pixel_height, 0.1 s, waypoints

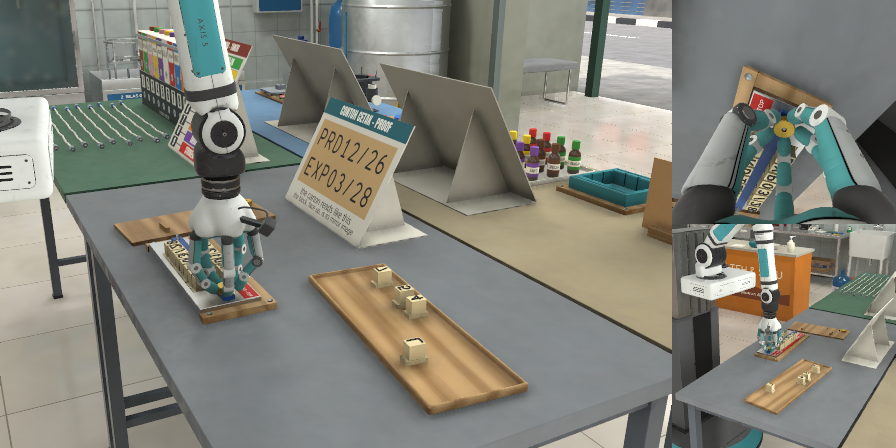R -177 486 1076, 0 100 0, -100 0 4, 26, tips 0 -20 146, 20 -6 147, 13 17 147, -12 17 147, -20 -6 147. Base. Camera 530, 0 34 94, 100 0 0

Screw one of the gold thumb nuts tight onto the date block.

R224281044500571500481t500517490i476508484m485480484r515479484l523507485 B500500500
